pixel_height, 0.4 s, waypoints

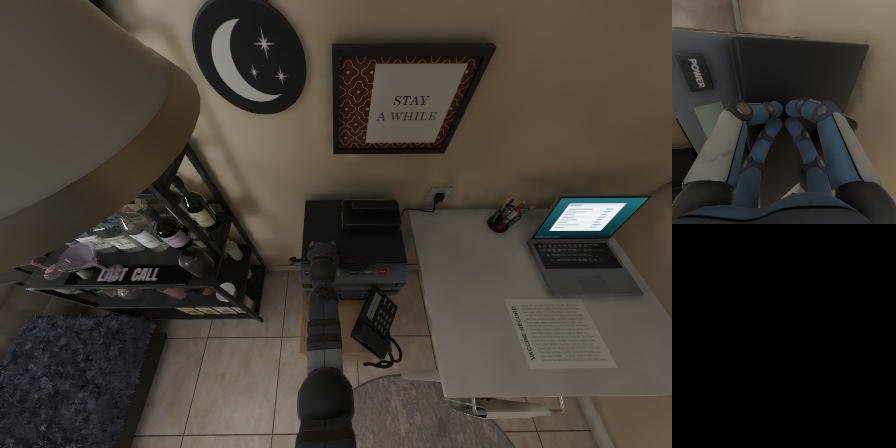R -45 768 367, -5 79 62, 67 -43 60, 12, tips 0 -14 146, 14 0 147, 0 14 146, -15 0 147. Base. Head 0 58. Camera 994, 0 85 53, 100 0 0

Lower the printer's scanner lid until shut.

R322250226500500500504t500496502i500500501m500500500r499500500 B500500500 E500500
